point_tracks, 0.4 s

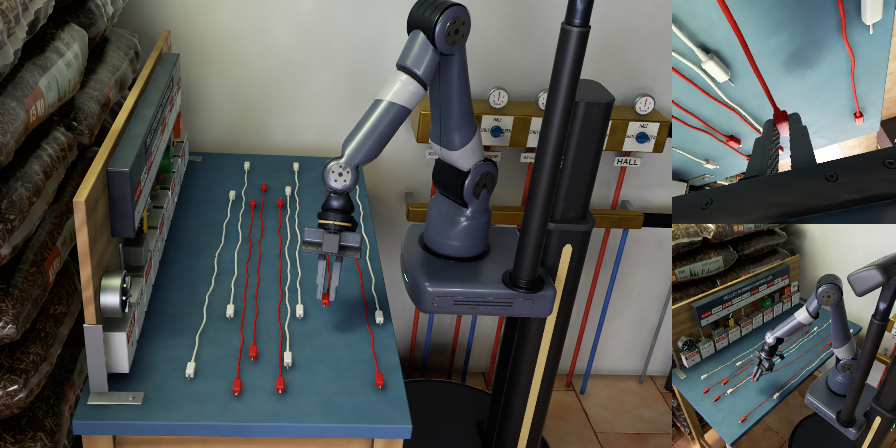R -18 131 1499, -12 99 -3, 99 11 -7, 13. Base. Camera 900, 6 -88 -47
0: (333.1, 229.5, 1.503)
1: (317.0, 291.8, 1.500)
2: (334.3, 293.9, 1.498)
base: (0.000, 0.000, 0.000)

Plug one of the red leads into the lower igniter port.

0: (320.9, 206.2, 1.521)
1: (299.9, 265.6, 1.523)
2: (309.6, 268.4, 1.517)
